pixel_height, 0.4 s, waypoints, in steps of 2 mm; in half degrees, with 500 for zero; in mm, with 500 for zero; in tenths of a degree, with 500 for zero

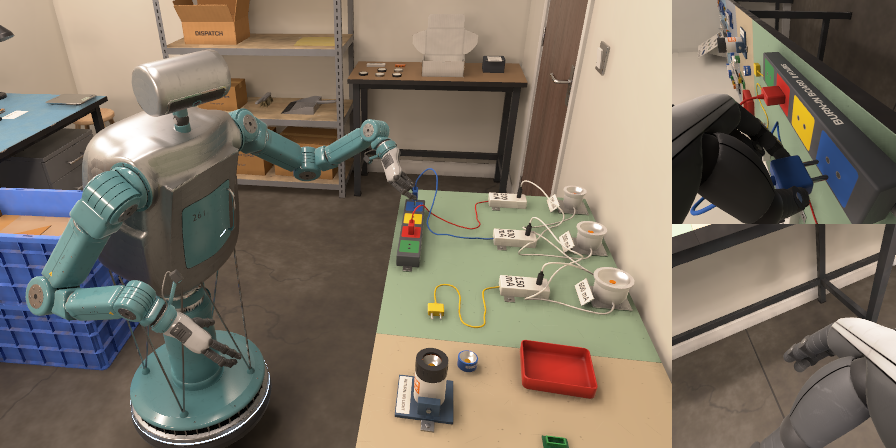R -290 844 936, 45 68 58, 60 26 -76, 96, tips 15 -12 123, 21 106 124, 4 106 125. L 208 711 1405, 71 70 -13, 19 -1 98, 15, tips 14 -29 123, 15 -72 125, 6 -45 62. Base. Camera 1591, -1 50 87, 100 3 0

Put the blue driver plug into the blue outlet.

R222338374 L413194435498500501485t507456476i511556466m500500500 B500500500
